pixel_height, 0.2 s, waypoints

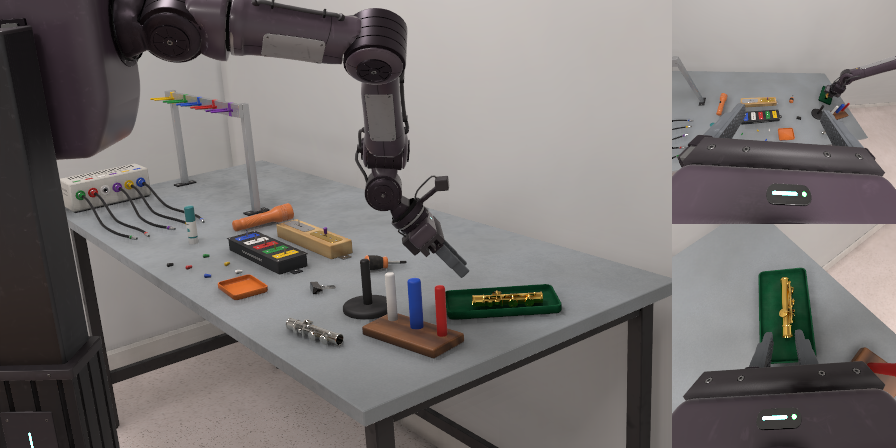R 185 568 1527, 64 77 -2, -3 0 -100, 31. L -503 133 1728, 87 42 26, 33 -9 -94, 110. Camera 654, -3 29 96, 100 9 0

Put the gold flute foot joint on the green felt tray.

R448236144500501500548 L087053520500500500500
